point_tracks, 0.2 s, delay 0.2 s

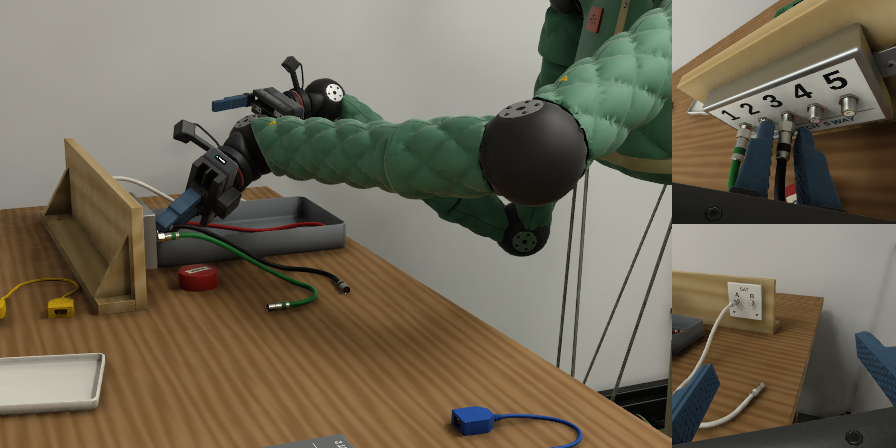R -189 -198 2002, -80 22 -56, -59 -45 67, 110. L -233 4 1444, -57 58 -58, -27 54 80, 17. Camera 452, 0 -97 -25
0: (286.8, 106.7, 2.069)
1: (252.8, 130.5, 1.959)
2: (215.9, 103.9, 2.045)
10: (218.8, 176.9, 1.514)
11: (160.4, 233.5, 1.459)
12: (164.2, 218.5, 1.429)

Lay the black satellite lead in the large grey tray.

0: (286.9, 106.6, 2.070)
1: (253.0, 130.5, 1.959)
2: (216.1, 103.7, 2.046)
10: (213.1, 184.7, 1.527)
11: (157.8, 236.0, 1.456)
12: (160.1, 216.0, 1.432)
